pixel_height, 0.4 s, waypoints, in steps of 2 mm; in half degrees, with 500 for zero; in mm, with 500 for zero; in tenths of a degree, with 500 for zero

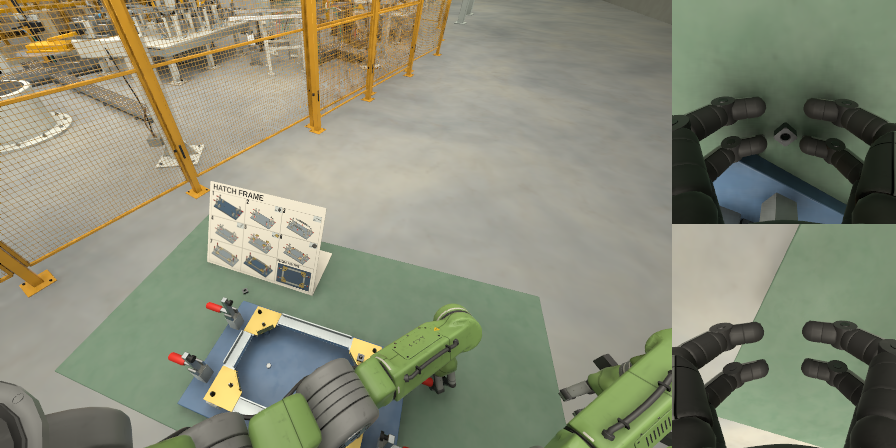R 527 683 148, 0 100 0, -98 0 -20, 29, tips 18 -23 131, 18 22 130, -18 23 130, -18 -22 130. L 249 807 255, -1 100 0, 33 0 -94, 29, tips 18 22 130, 18 -22 130, -18 -22 130, -18 22 130. Base. Camera 1673, 0 70 71, 100 0 0

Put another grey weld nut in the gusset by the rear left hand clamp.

R583403495500500500499t500500500i500501500m500499500r500500500 L426369428501500499499t500500500i500500500m500500500r500500500 B500500500
